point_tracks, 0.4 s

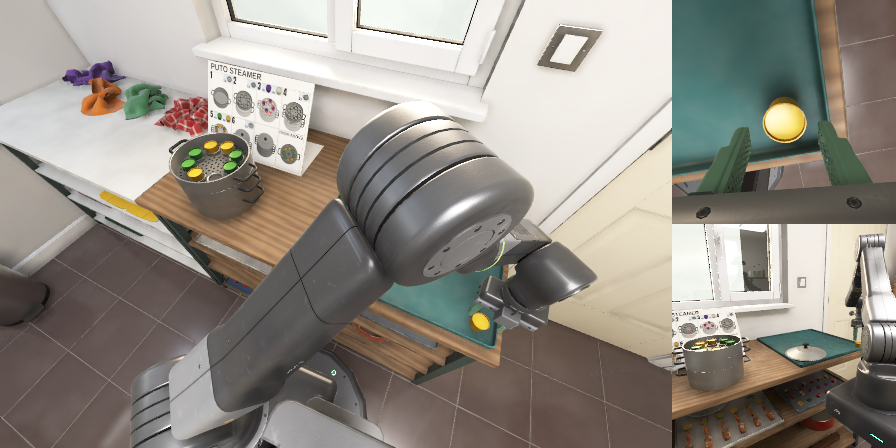R 340 210 592, -1 59 81, 85 43 -31, 54. Base. Camera 1446, 0 -59 -81
0: (516.3, 297.2, 0.495)
1: (469.6, 307.7, 0.603)
2: (503.2, 325.6, 0.580)
base: (0.000, 0.000, 0.000)

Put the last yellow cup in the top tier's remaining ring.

0: (516.2, 297.7, 0.496)
1: (469.9, 308.2, 0.604)
2: (503.6, 325.9, 0.581)
